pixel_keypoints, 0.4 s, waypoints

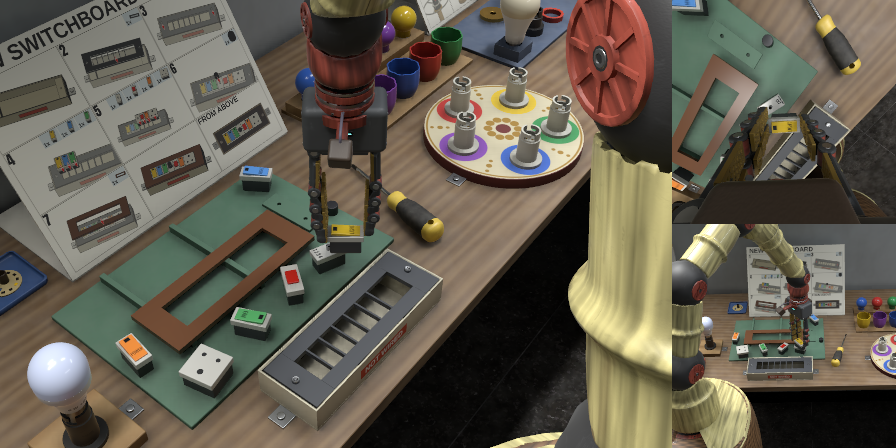R 12 -6 958, 1 72 69, 100 1 -3, 43. Camera 1533, -1 -73 -68

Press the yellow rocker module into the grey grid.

R484488384466595404508621382
